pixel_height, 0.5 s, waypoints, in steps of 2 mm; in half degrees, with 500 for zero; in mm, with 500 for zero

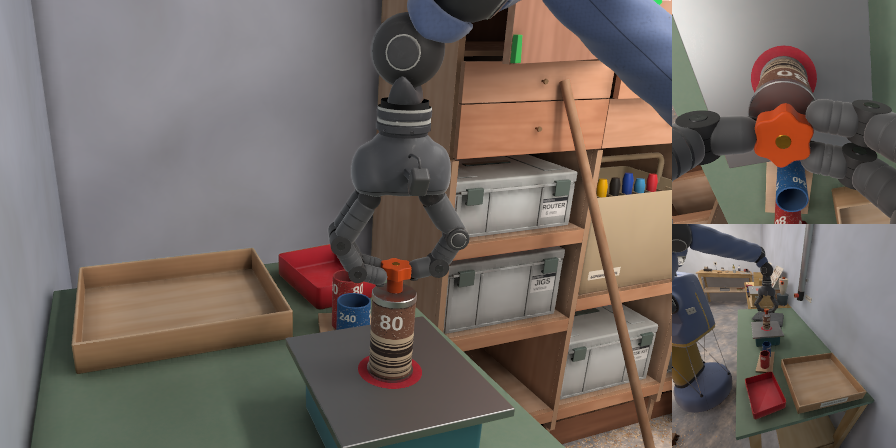R 77 301 652, 0 100 1, -100 0 -7, 26, tips 0 -26 157, 15 23 159, -15 22 159. Camera 1338, 1 34 94, 100 -2 0

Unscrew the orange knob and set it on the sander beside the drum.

R394276519500405500484t500516493i500487494m500487494
